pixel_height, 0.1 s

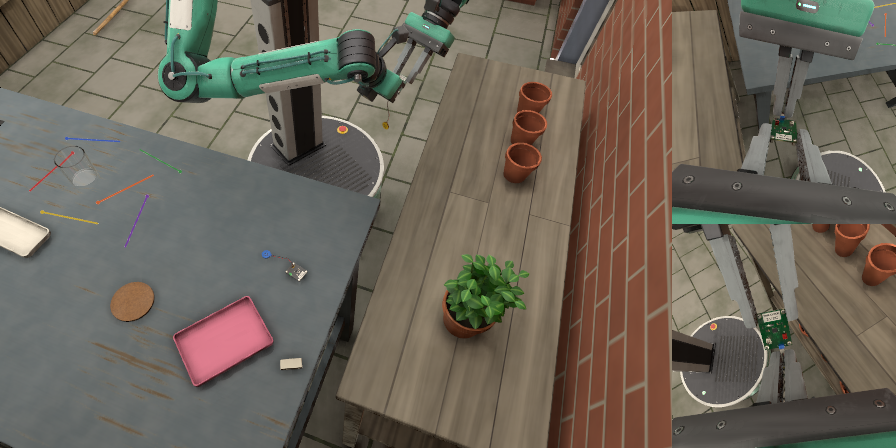R 125 712 826, 41 81 42, 72 0 -70, 3. L 158 688 865, -48 71 -51, -73 0 69, 29. Camera 902, 0 84 55, 100 0 0

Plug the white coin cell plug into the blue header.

R389093190500500500497 L403073214500500500490
